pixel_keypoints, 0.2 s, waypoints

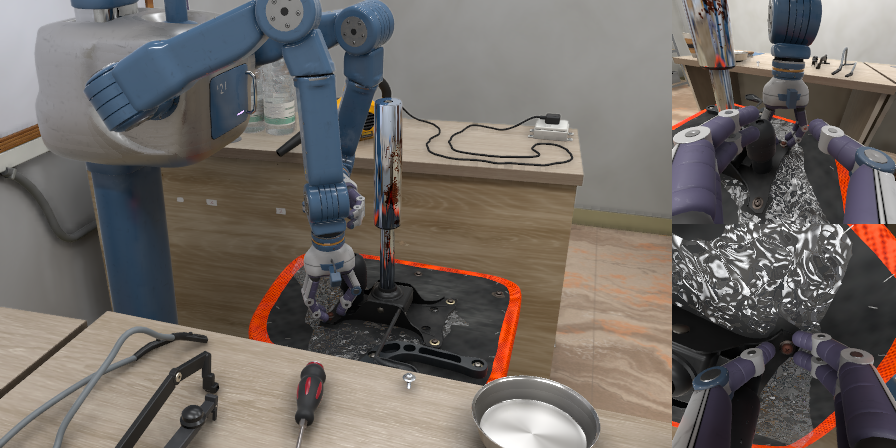R -8 163 1310, 4 87 50, -98 14 -16, 17, tips 0 -18 146, 12 17 146, -12 17 147. L -4 -12 1370, -3 55 -84, -100 0 3, 50, tips 0 34 145, 12 -33 147, -12 -33 147. Camera 1364, -2 -91 -42

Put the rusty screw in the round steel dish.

R492547502505623502483629502t500500500i500500500m500500500 L499445500478490500515490500t500500500i500500500m500500500
